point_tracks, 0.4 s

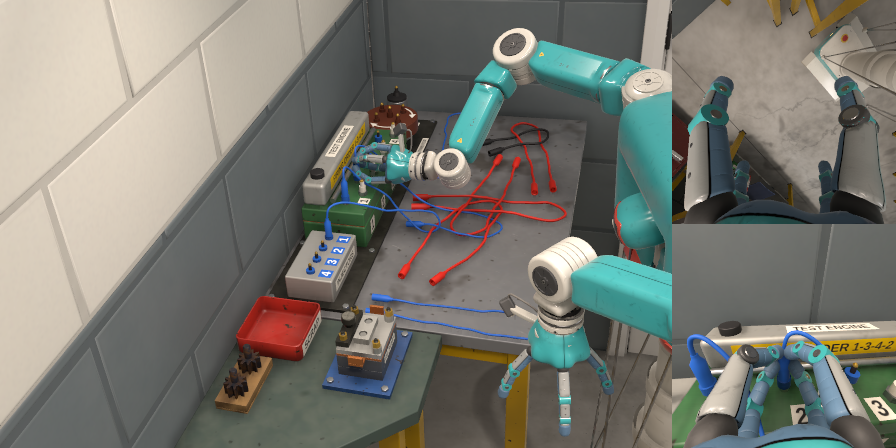R 50 -137 1889, -91 -10 40, 38 21 90, 10, tips 0 -9 122, 9 0 122, 0 15 123, -14 0 123. L 312 235 1223, 9 83 56, 4 -56 83, 126, tips 0 73 123, 73 0 123, 0 -73 123, -73 0 123. Base. Camera 1881, -9 -83 -55
0: (409.3, 164.8, 1.841)
1: (355.2, 158.8, 1.875)
2: (360.1, 162.6, 1.903)
3: (0.000, -0.009, 0.122)
4: (0.009, 0.000, 0.122)
5: (0.000, 0.015, 0.123)
6: (-0.014, 0.000, 0.123)
10: (559.0, 324.1, 1.157)
11: (546.4, 353.2, 1.284)
12: (563.6, 427.2, 1.163)
13: (0.000, 0.073, 0.123)
14: (0.073, 0.000, 0.123)
15: (0.000, -0.073, 0.123)
16: (-0.073, 0.000, 0.123)
base: (0.000, 0.000, 0.000)

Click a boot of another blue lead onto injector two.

0: (415.8, 162.8, 1.831)
1: (358.9, 154.8, 1.852)
2: (368.4, 162.4, 1.907)
3: (0.000, -0.026, 0.123)
4: (0.027, 0.000, 0.123)
5: (0.000, 0.027, 0.123)
6: (-0.028, 0.000, 0.123)
10: (559.1, 324.3, 1.157)
11: (546.6, 353.3, 1.284)
12: (563.8, 427.4, 1.163)
